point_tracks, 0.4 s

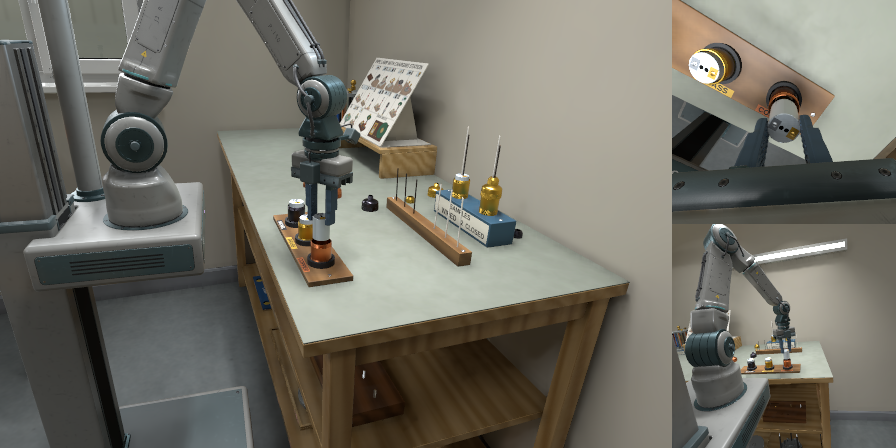R -29 -16 854, -2 92 39, 81 25 -53, 33. Base. Camera 432, 2 -92 -39
0: (320.7, 154.3, 0.807)
1: (309.7, 211.7, 0.868)
2: (331.1, 218.1, 0.840)
base: (0.000, 0.000, 0.000)

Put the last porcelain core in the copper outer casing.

0: (320.9, 159.6, 0.811)
1: (311.9, 217.0, 0.870)
2: (329.2, 222.4, 0.846)
